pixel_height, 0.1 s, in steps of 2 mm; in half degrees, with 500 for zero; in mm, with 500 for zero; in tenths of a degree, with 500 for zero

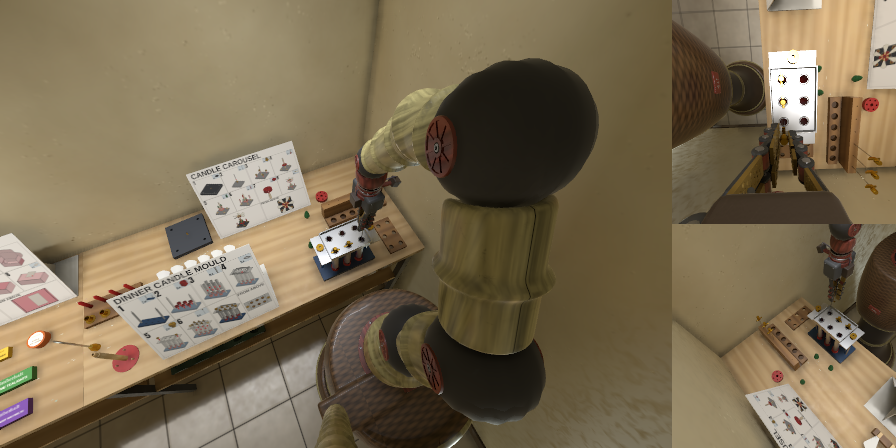R 86 739 435, 0 100 0, -43 0 90, 13. Base. Camera 1846, 0 87 50, 100 0 0

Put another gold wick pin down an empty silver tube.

R361229530501500500495
